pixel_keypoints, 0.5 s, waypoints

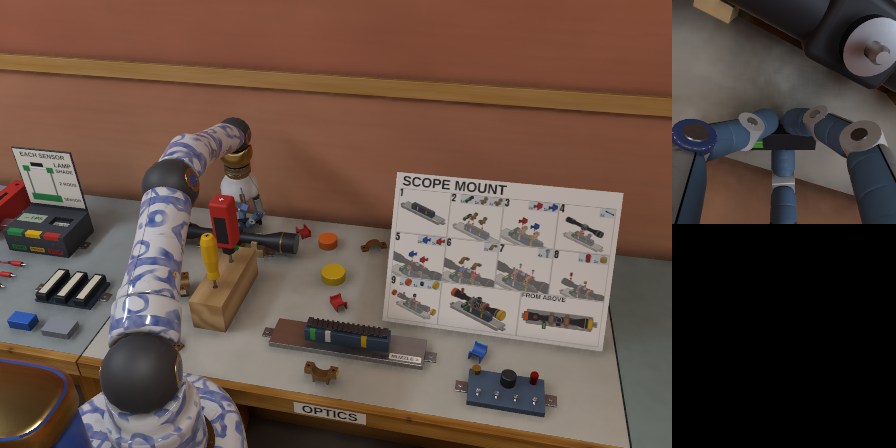R -224 -5 1569, -1 75 66, -96 -19 20, 14, tips 0 -14 146, 9 3 146, -19 10 147. Base. Camera 915, -3 -82 -57

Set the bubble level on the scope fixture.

R418401443428467445421462447t500502499i494501497m508496497 B500500500
